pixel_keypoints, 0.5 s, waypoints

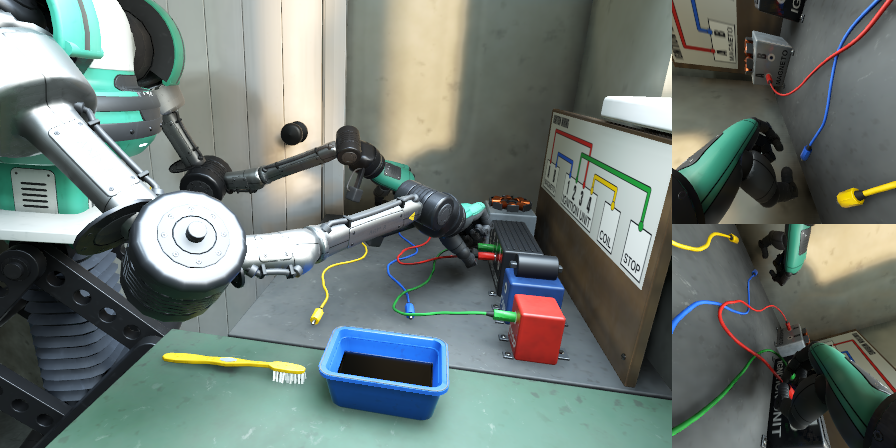R 240 59 755, 58 72 38, 21 -58 79, 0, tips 18 38 107, 19 53 109, 6 43 72, -10 40 64, -21 39 58. L 142 -41 1023, 8 51 86, -99 -5 12, 14, tips 17 -26 107, 17 -67 108, 6 -43 74, -10 -40 66, -22 -39 60. Base. Camera 329, 1 -95 -32

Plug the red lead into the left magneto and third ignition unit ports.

R613473493646555494645544494t503519487i505481486m500500494r500500496l500501496 L562427500551472500569473500t500500500i500500500m501500501r500500500l501501499 B500500500
